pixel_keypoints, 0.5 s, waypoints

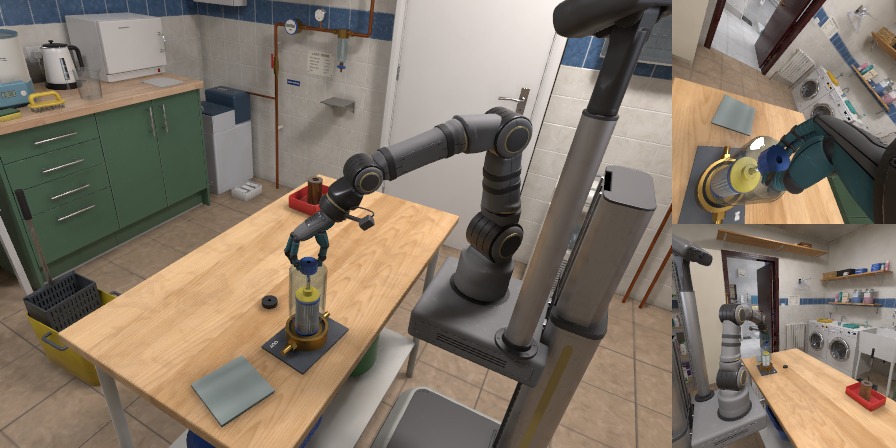R -59 80 893, -6 86 50, -97 7 -24, 29, tips 13 15 104, 18 57 106, 4 55 105. Base. Camera 1558, 6 -86 -50

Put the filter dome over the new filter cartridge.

R472488508479562505463565509t502521495i499485495m500494498 B500500500
